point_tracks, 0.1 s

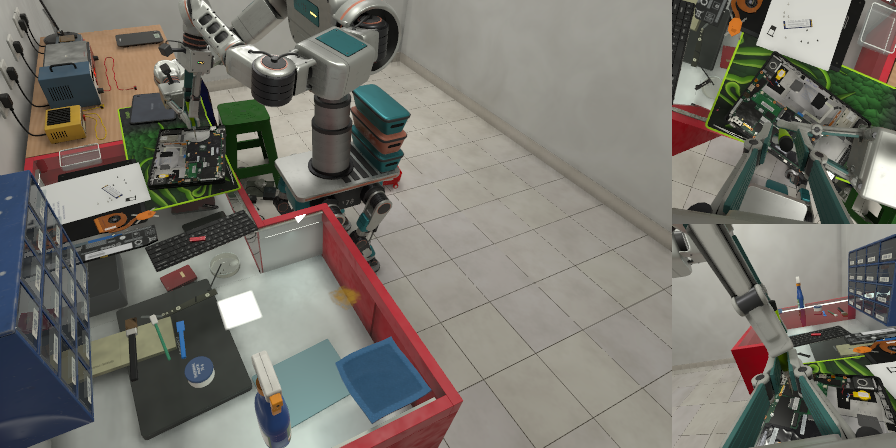R -438 -313 1267, 50 71 -50, -86 32 -40, 12. L -432 -345 1234, -25 80 54, -58 -57 58, 34. Camera 1595, 3 -73 -68
0: (179.2, 98.3, 1.327)
1: (196.4, 119.2, 1.274)
2: (186.1, 121.4, 1.261)
10: (192.4, 66.2, 1.170)
11: (186.3, 103.2, 1.250)
12: (193.1, 110.7, 1.218)

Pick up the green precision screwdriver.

0: (178.1, 98.2, 1.325)
1: (193.6, 119.7, 1.269)
2: (184.2, 120.1, 1.255)
